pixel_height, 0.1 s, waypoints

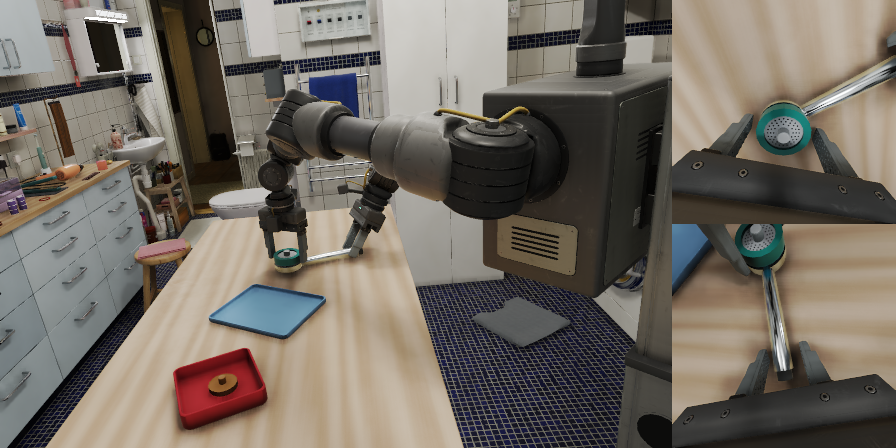R -13 487 1153, -51 85 -15, -28 0 96, 43. L -169 468 1108, -1 100 0, 88 1 -47, 83. Base. Camera 506, -4 34 94, 99 10 0

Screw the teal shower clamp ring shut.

R350248018500500500508 L286254039499500500507 B500500500
